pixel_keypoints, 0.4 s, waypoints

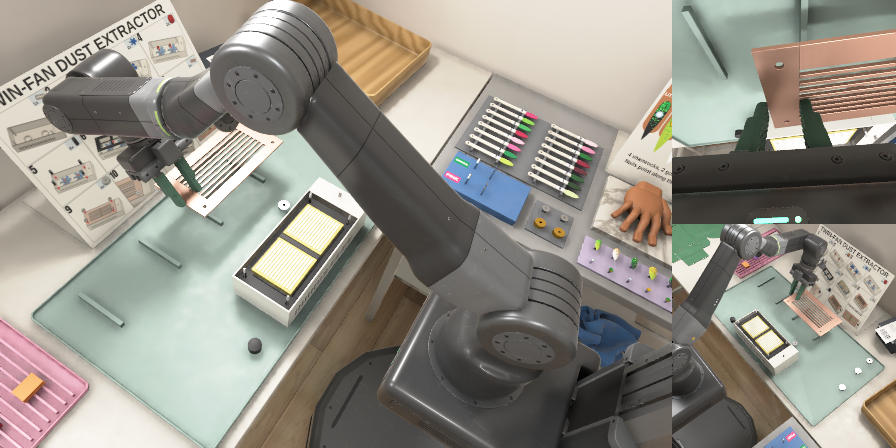R -269 -56 828, 34 70 62, 53 -69 49, 32. Base. Camera 790, 12 -57 -82

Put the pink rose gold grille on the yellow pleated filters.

R328387446362481455375460446 B500500500
